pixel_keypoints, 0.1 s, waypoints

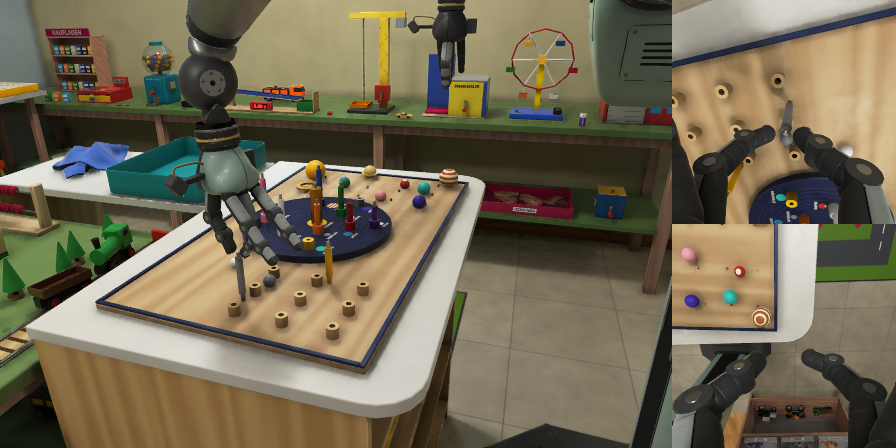R 258 -335 1219, 3 92 39, 29 -39 88, 31, tips 0 -25 145, 23 102 129, 0 23 146, -23 102 129. L -145 31 773, 10 93 34, -77 -15 62, 15, tips 0 17 145, 23 -99 133, 0 -15 147, -23 -103 129. Base. Camera 435, -3 -92 -40

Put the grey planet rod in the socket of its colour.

R612201500608286497611281502t500500500i500500500m500500500r500500500 L389415503394531500408537504t500500500i500495495m500500500r500500500 B499500500
